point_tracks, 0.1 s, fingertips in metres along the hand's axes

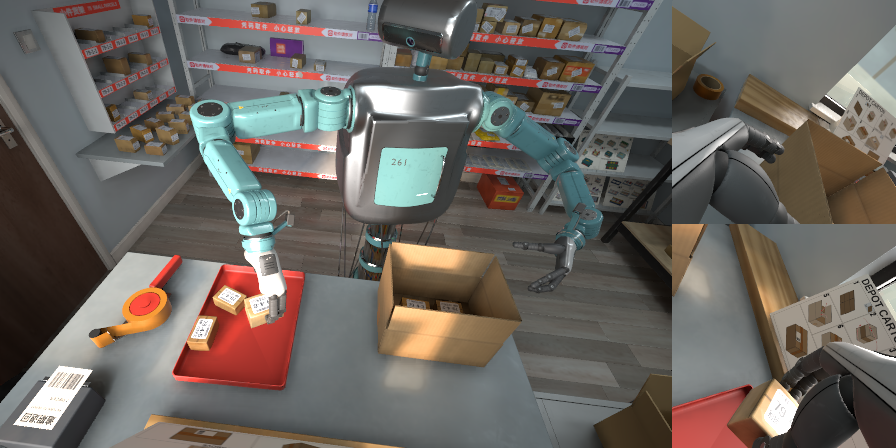R -149 176 684, -24 73 64, 45 67 -59, 48, tips 16 14 124, 21 77 125, 4 77 125. L 491 105 795, -98 14 13, -5 -84 54, 96, tips 15 12 123, 21 -106 124, 4 -106 126. Base. Camera 797, 6 -75 -66
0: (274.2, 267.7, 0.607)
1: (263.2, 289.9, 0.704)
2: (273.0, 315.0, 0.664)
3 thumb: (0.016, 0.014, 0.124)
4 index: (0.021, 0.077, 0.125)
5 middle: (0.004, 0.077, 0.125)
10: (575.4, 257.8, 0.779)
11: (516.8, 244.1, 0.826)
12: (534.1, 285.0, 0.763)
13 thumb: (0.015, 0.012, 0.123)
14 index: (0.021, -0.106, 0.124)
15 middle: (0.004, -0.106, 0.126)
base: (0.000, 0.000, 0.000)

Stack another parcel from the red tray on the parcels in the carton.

0: (300.1, 255.3, 0.613)
1: (284.4, 282.2, 0.702)
2: (296.7, 300.0, 0.675)
3 thumb: (0.016, 0.031, 0.122)
4 index: (0.021, 0.067, 0.123)
5 middle: (0.004, 0.070, 0.124)
14 index: (0.021, -0.105, 0.124)
